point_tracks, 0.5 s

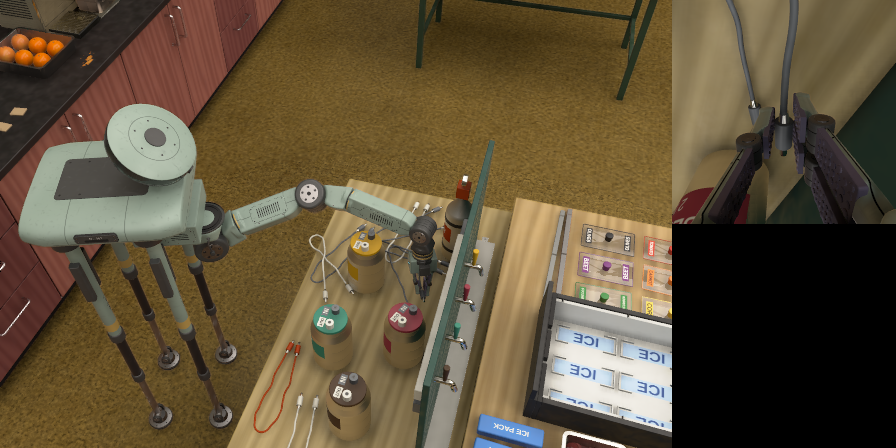R 278 208 2124, 7 77 64, 99 -11 3, 16. Base. Camera 1822, -4 -67 -75
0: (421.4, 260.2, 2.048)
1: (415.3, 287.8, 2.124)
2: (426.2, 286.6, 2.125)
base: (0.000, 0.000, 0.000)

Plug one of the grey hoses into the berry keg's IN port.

0: (415.0, 235.0, 1.966)
1: (410.8, 257.9, 2.062)
2: (417.1, 259.1, 2.057)
